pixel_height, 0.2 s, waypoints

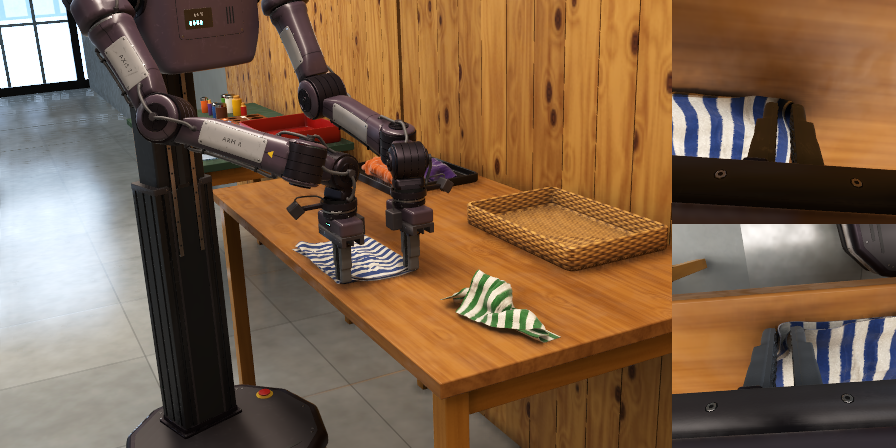R -21 567 1458, 0 100 0, -41 0 91, 12. L 113 568 1505, 0 100 0, 40 0 -92, 10. Base. Camera 588, -2 30 95, 100 6 0

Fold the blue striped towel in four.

R342273021500500500491 L410261020502500500492 B500500500
